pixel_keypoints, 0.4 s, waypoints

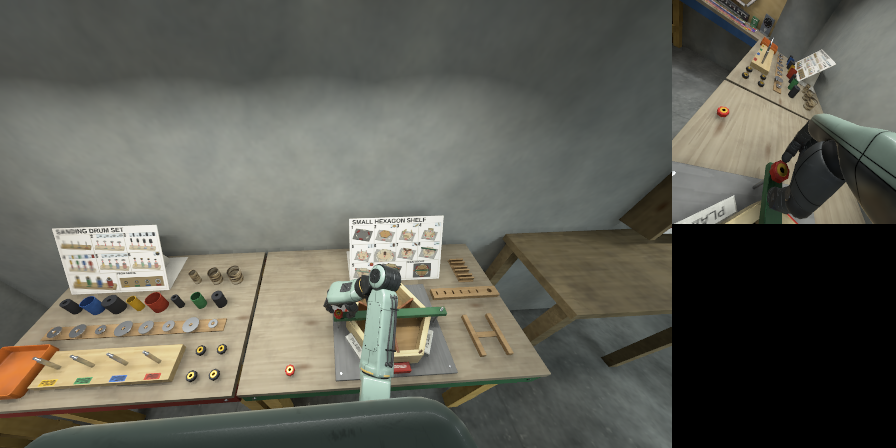R 15 312 793, 1 74 67, -96 -19 22, 27, tips 19 24 148, 19 88 150, 8 52 90, -13 48 79. Base. Head 86 42. Camera 902, 0 -74 -67

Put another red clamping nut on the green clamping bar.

R495604444504636448488629452t500498500i500501500m500500500r500500500 B500500500 E500500
